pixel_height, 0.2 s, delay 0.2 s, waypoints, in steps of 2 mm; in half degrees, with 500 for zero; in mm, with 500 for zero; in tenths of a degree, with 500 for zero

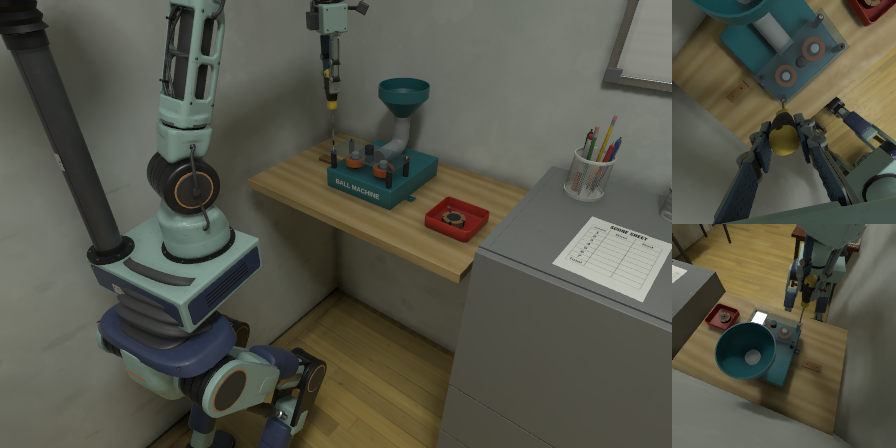R -20 326 1102, 1 100 0, 37 0 -93, 32. Base. Camera 1425, -1 57 82, 100 2 0

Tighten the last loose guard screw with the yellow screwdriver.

R330083547500500500491 B500500500
